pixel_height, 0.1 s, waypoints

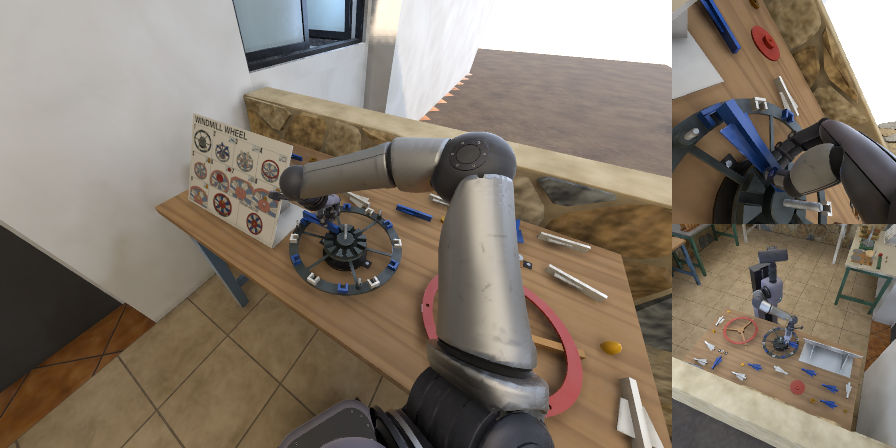R -22 441 439, 8 99 -10, 52 4 85, 5, tips 13 28 104, 20 46 105, 6 45 105, -9 36 47. Base. Head -26 46. Camera 535, 0 72 70, 100 0 0

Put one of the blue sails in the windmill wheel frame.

R327225078501500500495t501513496i499493497m499493496r500500500 B500500500 E500500
